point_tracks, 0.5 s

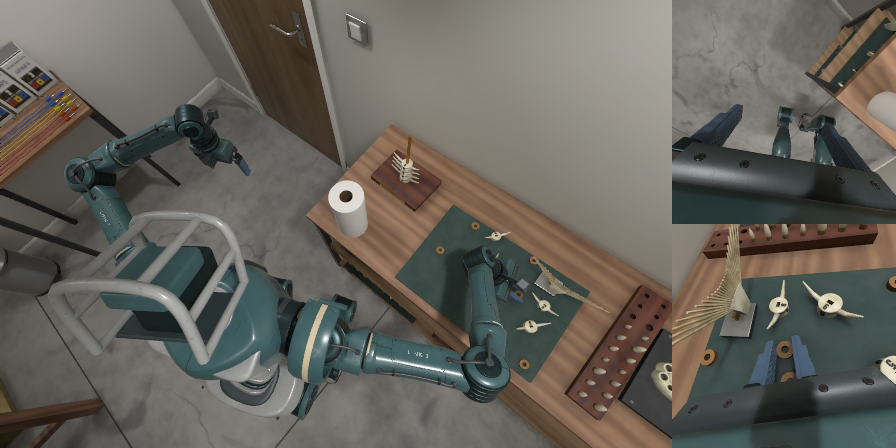R 526 201 930, 75 51 42, -44 86 -26, 22. L -318 -168 962, 14 36 92, 94 23 -24, 110. Base. Camera 1032, -14 -36 -92
0: (495.7, 274.4, 0.879)
1: (520.3, 286.2, 0.935)
2: (516.0, 299.8, 0.924)
10: (207.7, 142.5, 0.852)
11: (247.3, 170.6, 0.947)
12: (209.4, 162.3, 0.977)
base: (0.000, 0.000, 0.000)

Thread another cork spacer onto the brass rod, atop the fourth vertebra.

0: (493.4, 259.5, 0.837)
1: (518.9, 269.9, 0.897)
2: (516.7, 282.5, 0.886)
